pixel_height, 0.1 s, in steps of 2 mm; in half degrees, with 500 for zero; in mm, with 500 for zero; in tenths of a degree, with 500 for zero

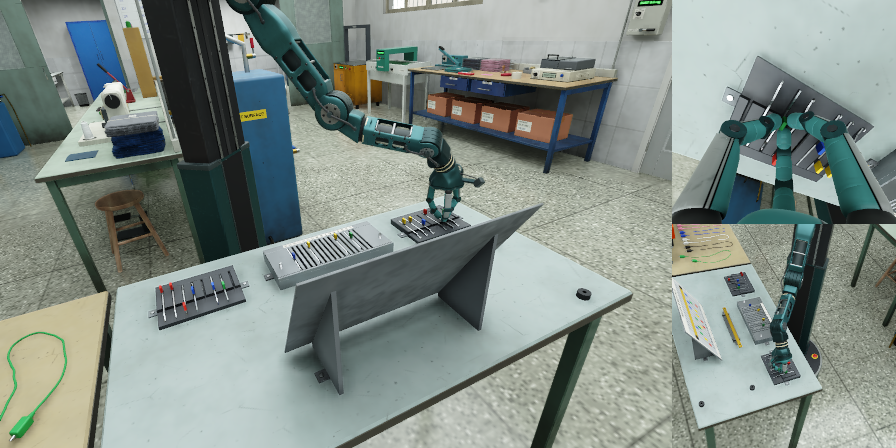R 292 516 971, 0 100 0, -90 0 -43, 9, tips 0 -12 153, 12 7 153, -11 6 153. Base. Camera 1375, -3 48 88, 100 6 0

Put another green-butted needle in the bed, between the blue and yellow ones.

R442214429500500500491t500503500i495497500m506497500 B500500500
